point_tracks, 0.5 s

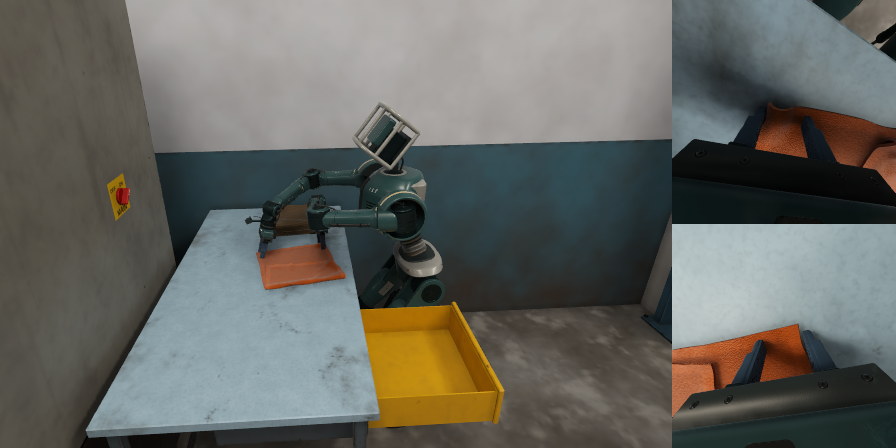R -330 127 1861, -25 93 28, -28 -35 90, 52. L -66 93 1934, 7 92 38, 28 35 -89, 51. Base. Camera 1686, -1 -91 -41
0: (266.2, 226.6, 1.828)
1: (261.6, 255.0, 1.829)
2: (259.7, 248.4, 1.894)
10: (318.3, 219.2, 1.888)
11: (322.5, 246.3, 1.902)
12: (318.7, 240.2, 1.966)
base: (0.000, 0.000, 0.000)

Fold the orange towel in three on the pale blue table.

0: (266.5, 228.3, 1.821)
1: (261.7, 255.8, 1.832)
2: (260.3, 251.1, 1.877)
10: (318.6, 220.6, 1.880)
11: (322.3, 246.8, 1.905)
12: (319.7, 242.5, 1.948)
